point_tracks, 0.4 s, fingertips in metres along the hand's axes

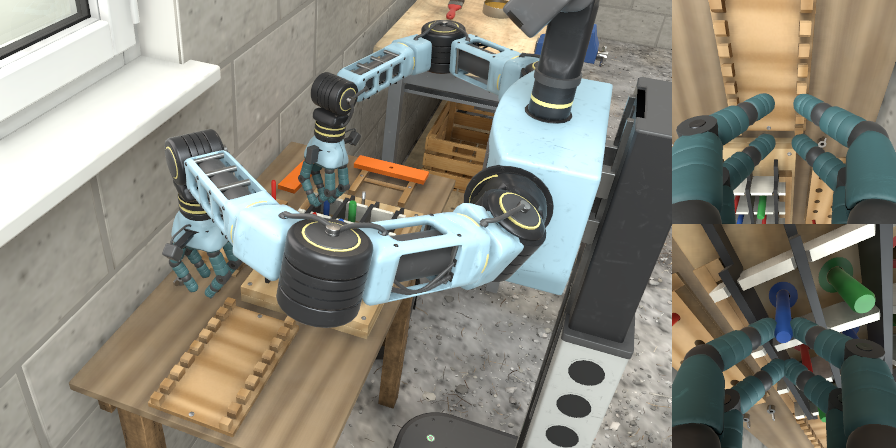R -30 -54 1369, -12 85 51, 74 42 -53, 6, tips 19 -12 131, 19 11 131, -19 5 130, -19 -5 130. L -200 86 1048, -4 80 59, -93 -25 27, 13, tips 19 15 131, 19 -15 131, -19 -15 131, -19 14 131. Base. Camera 836, 4 -81 -59
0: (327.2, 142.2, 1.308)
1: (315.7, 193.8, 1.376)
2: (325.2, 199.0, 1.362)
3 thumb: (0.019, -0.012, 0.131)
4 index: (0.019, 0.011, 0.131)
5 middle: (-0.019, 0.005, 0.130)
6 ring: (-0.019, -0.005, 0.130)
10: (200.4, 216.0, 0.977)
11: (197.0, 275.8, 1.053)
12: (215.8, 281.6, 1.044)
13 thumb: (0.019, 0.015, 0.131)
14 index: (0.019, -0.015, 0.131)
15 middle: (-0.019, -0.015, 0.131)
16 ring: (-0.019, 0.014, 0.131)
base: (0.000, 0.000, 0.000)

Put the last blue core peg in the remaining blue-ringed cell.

0: (326.8, 146.1, 1.313)
1: (316.5, 198.0, 1.379)
2: (323.6, 201.9, 1.369)
3 thumb: (0.019, 0.004, 0.123)
4 index: (0.019, -0.014, 0.118)
5 middle: (-0.019, -0.015, 0.117)
6 ring: (-0.019, 0.015, 0.117)
10: (200.2, 216.1, 0.977)
11: (197.0, 275.9, 1.053)
12: (215.5, 281.6, 1.044)
15 middle: (-0.019, -0.016, 0.131)
16 ring: (-0.019, 0.015, 0.131)
